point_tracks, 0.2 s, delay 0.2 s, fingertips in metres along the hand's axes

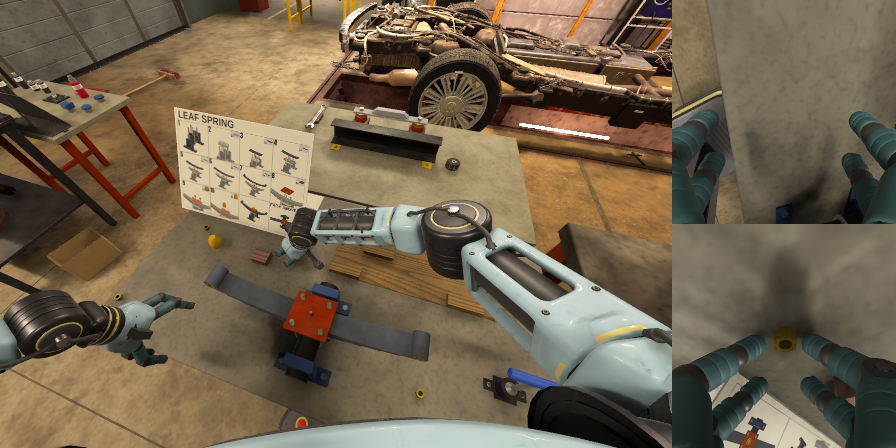R -124 83 756, -27 35 90, -72 54 -43, 25, tips 18 -21 131, 19 21 131, -19 21 131, -19 -21 131. L -360 225 544, 15 41 90, 31 -88 35, 94, tips 18 55 131, 19 -55 131, -19 -55 131, -19 55 132. Base. Head -6 52. Camera 665, 0 -62 -79
0: (299.1, 239.2, 0.648)
1: (299.4, 246.3, 0.766)
2: (287.4, 255.3, 0.747)
3 thumb: (0.018, -0.021, 0.131)
4 index: (0.019, 0.021, 0.131)
5 middle: (-0.019, 0.021, 0.131)
6 ring: (-0.019, -0.021, 0.131)
10: (116.3, 324.9, 0.436)
11: (181.6, 301.1, 0.564)
12: (153.0, 355.9, 0.524)
13 thumb: (0.018, 0.055, 0.131)
14 index: (0.019, -0.055, 0.131)
15 middle: (-0.019, -0.055, 0.131)
16 ring: (-0.019, 0.055, 0.132)
base: (0.000, 0.000, 0.000)
head: (-0.099, 0.901)

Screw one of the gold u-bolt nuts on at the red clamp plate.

0: (299.0, 239.3, 0.649)
1: (297.8, 247.5, 0.764)
2: (288.9, 254.1, 0.749)
3 thumb: (0.018, -0.015, 0.131)
4 index: (0.019, 0.014, 0.131)
5 middle: (-0.019, 0.016, 0.131)
6 ring: (-0.019, -0.016, 0.131)
10: (116.3, 324.9, 0.436)
11: (181.7, 301.1, 0.564)
12: (153.0, 356.0, 0.524)
14 index: (0.019, -0.056, 0.131)
16 ring: (-0.019, 0.056, 0.131)
head: (-0.101, 0.901)
